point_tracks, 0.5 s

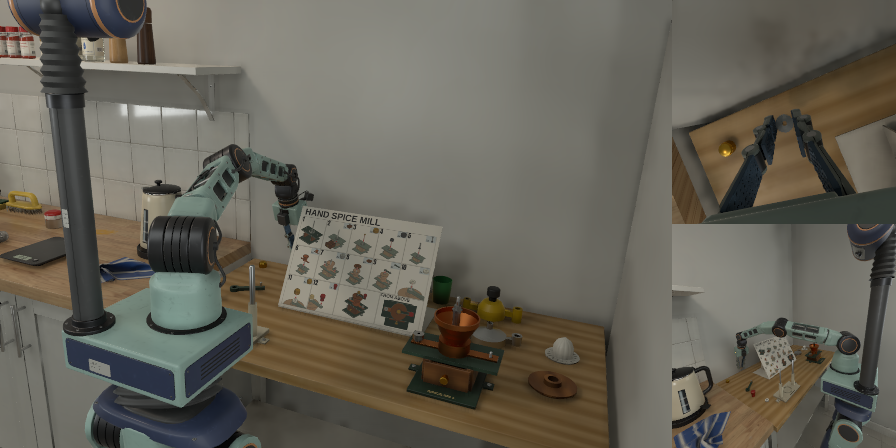R -124 87 1836, 12 84 53, 85 19 -49, 25. Base. Camera 706, 3 -96 -29
0: (291.2, 218.5, 1.773)
1: (291.5, 248.0, 1.847)
2: (302.6, 250.9, 1.825)
base: (0.000, 0.000, 0.000)

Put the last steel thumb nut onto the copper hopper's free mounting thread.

0: (286.6, 176.1, 1.707)
1: (284.0, 210.7, 1.766)
2: (290.1, 211.6, 1.762)
